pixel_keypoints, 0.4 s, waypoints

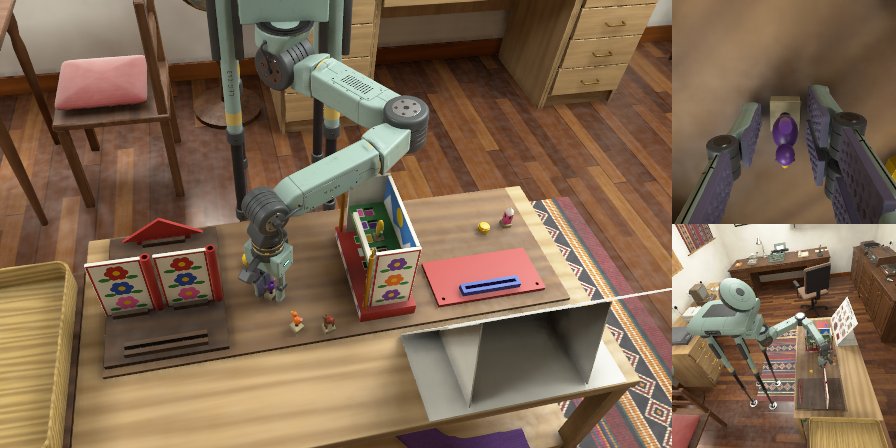R -139 141 1236, -4 67 74, -85 -41 33, 32. Base. Camera 1782, 5 -68 -74

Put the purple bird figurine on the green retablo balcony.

R432543500439599504431593496 B500500500
